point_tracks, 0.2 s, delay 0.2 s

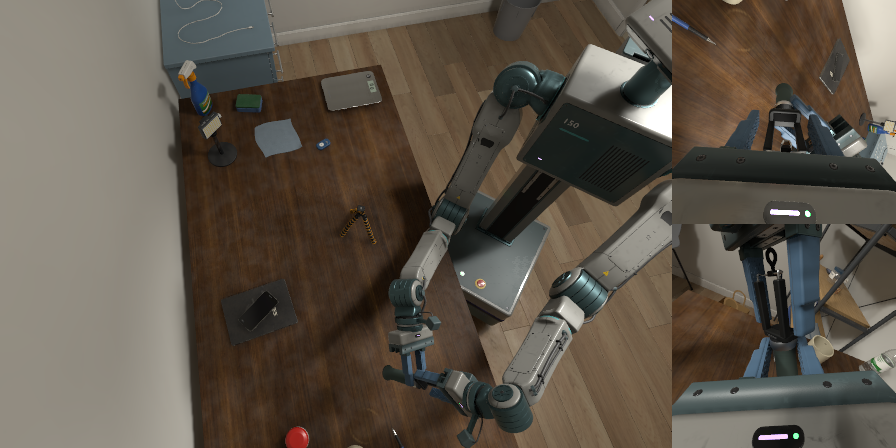R 195 379 984, 10 99 -6, -82 4 -58, 32. L 219 381 954, -59 10 80, -59 -73 -34, 62. Camera 1264, -1 -41 -91
0: (409.1, 327.9, 0.991)
1: (421.9, 374.5, 0.999)
2: (406.9, 380.1, 0.968)
10: (470.0, 395.6, 0.857)
11: (417.8, 372.7, 0.939)
12: (435.5, 393.1, 0.968)

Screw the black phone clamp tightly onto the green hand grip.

0: (409.2, 328.0, 0.991)
1: (417.5, 376.2, 0.989)
2: (411.7, 378.4, 0.977)
10: (469.9, 395.5, 0.858)
11: (422.0, 377.8, 0.947)
12: (431.2, 388.1, 0.961)
